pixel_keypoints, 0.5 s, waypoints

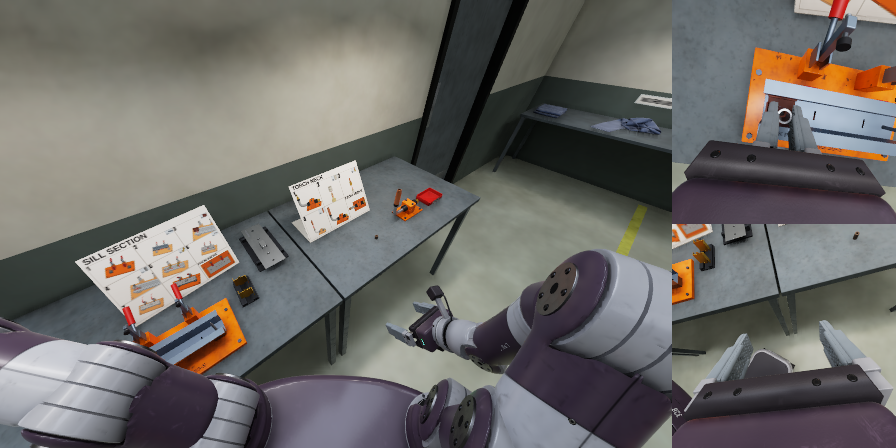R 187 253 604, -39 15 91, 83 -38 41, 94. L -608 411 622, -26 43 87, 78 -43 45, 19. Base. Camera 1710, 0 -73 -69

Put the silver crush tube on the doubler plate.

R604657500553656500582621500 L267737561297721544288729558 B500500500
